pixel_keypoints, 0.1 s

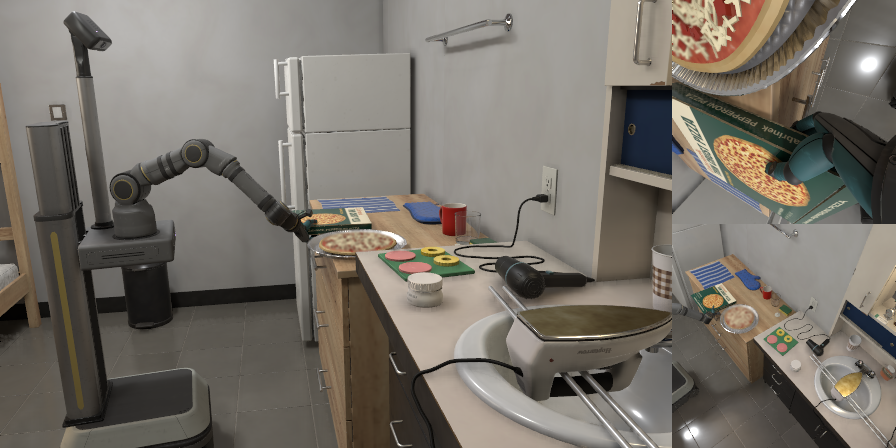R -72 10 1942, 50 -31 81, 6 94 32, 28, tips 13 22 105, 18 62 105, 4 63 106. Base. Camera 493, -3 -97 -24

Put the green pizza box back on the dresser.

R459521500478492499479516501t501500500i500501500m500501500 B500500500
